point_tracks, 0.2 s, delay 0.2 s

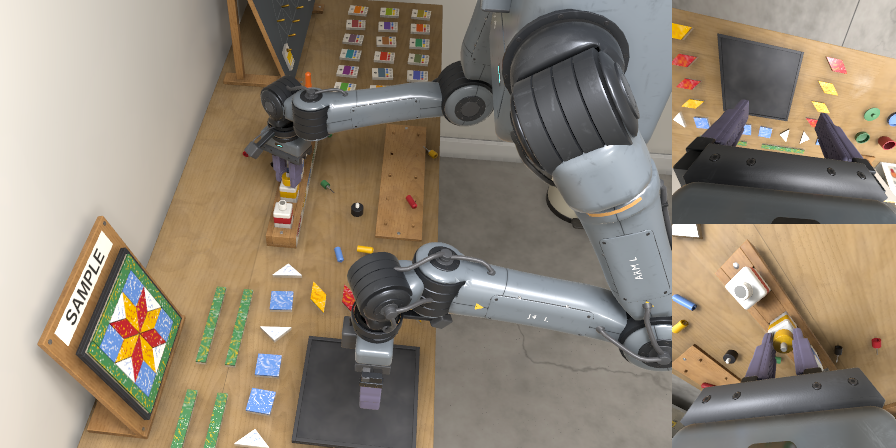R -102 -101 1476, 0 68 74, -85 -39 36, 27. L 55 219 1030, 0 67 74, -11 74 -67, 94. Base. Camera 1119, 0 -67 -74
0: (284.7, 132.5, 1.388)
1: (296.5, 179.8, 1.468)
2: (278.6, 171.8, 1.485)
10: (375.3, 324.2, 0.941)
11: (368.4, 404.1, 0.992)
12: (374.4, 337.1, 1.068)
base: (0.000, 0.000, 0.000)

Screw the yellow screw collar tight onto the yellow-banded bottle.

0: (285.2, 132.7, 1.388)
1: (288.3, 179.1, 1.470)
2: (287.1, 172.7, 1.483)
10: (375.1, 324.2, 0.941)
11: (368.3, 404.1, 0.992)
12: (374.3, 337.0, 1.068)
